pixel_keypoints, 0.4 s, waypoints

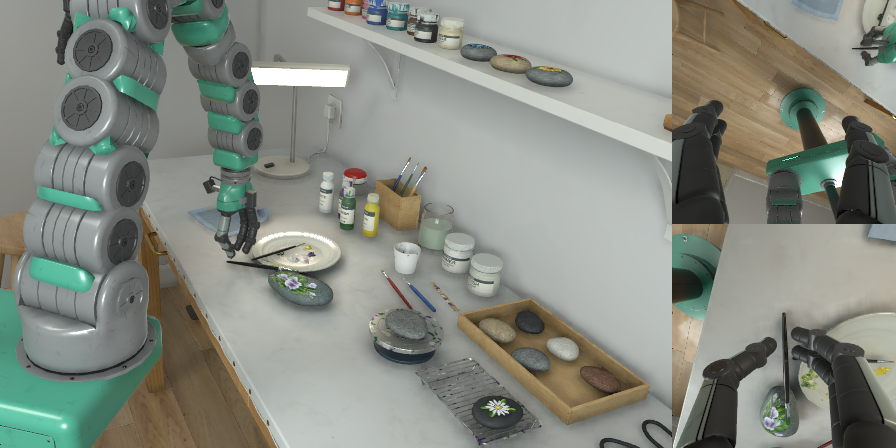R -203 48 1432, -5 91 41, 53 -32 79, 16, tips 0 -17 146, 12 16 147, -12 16 147. L -472 -309 1346, -7 91 42, 81 29 -51, 126, tips 0 75 145, 12 -74 147, -12 -74 147. Camera 697, 7 -91 -42

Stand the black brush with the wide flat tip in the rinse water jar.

R400471508395556508406547508t500500500i500500500m500500500
